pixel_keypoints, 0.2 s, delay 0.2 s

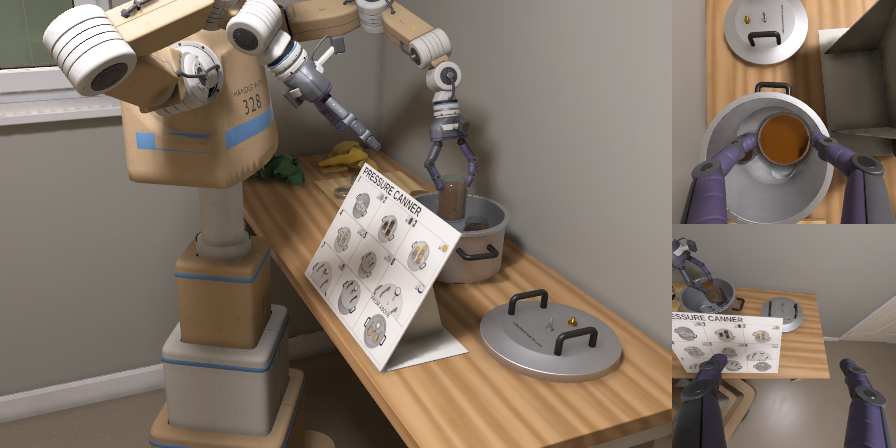R 31 -145 1159, 64 62 45, 34 30 -89, 126, tips 0 -74 146, 0 74 147. L 268 -96 1636, 11 99 9, -94 13 -32, 55, tips 0 36 146, 0 -35 147. Base. Camera 801, 1 -91 -40

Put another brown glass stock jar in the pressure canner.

R469286499 L611367503604448505627443502t500478495i500530491 B500500500
